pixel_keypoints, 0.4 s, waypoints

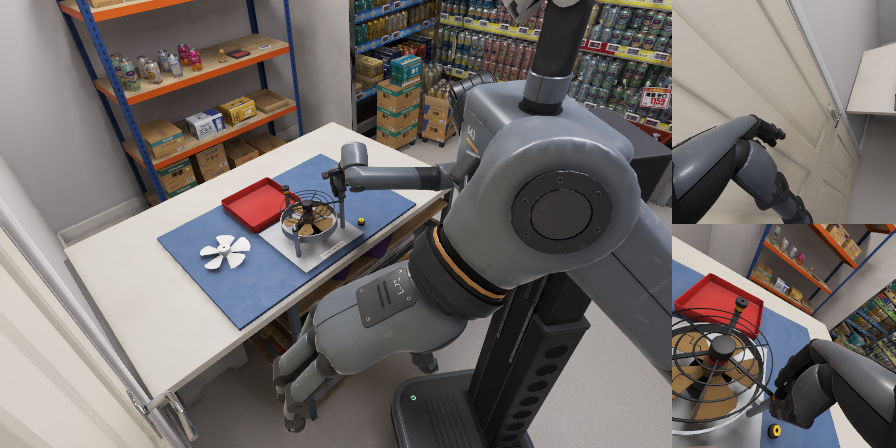R 11 -96 1318, 5 76 64, -33 -60 73, 19, tips 17 26 124, 25 59 125, 6 64 124, -13 40 67. L 23 130 357, 5 76 65, 99 -12 6, 96, tips 17 13 122, 29 -106 123, 6 -107 125, -18 -107 121. Base. Camera 946, -5 -76 -65

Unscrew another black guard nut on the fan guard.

R502408498506456507500455489t501519495i499493497m500491497r500500497 L524580501589701501460729500 B500500500
